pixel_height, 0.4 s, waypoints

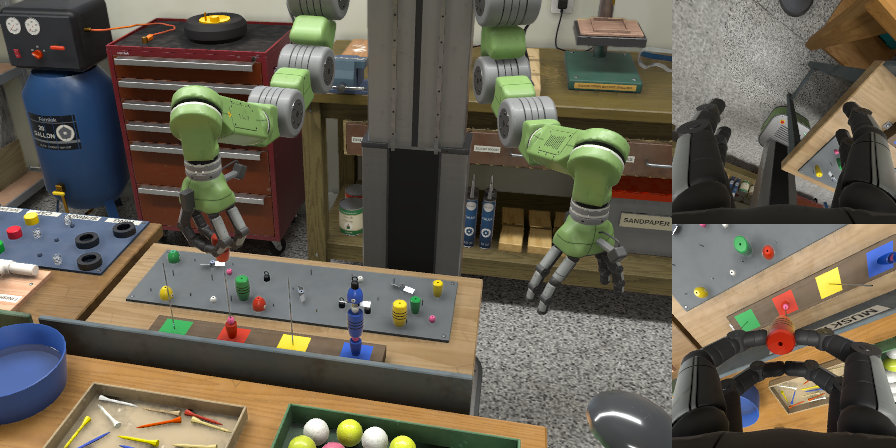R -230 648 1048, 0 100 1, 81 0 -59, 22, tips 19 -21 131, 18 17 131, -18 7 127, -18 -7 127. L 392 710 985, 1 100 0, -95 1 -31, 126, tips 18 74 147, 18 -74 147, -18 -74 147, -18 74 147. Base. Camera 871, -1 50 87, 100 2 0

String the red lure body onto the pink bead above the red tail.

R215255214499500500485t500506497i500488494m500498499r500502499 L574291162 B500500500
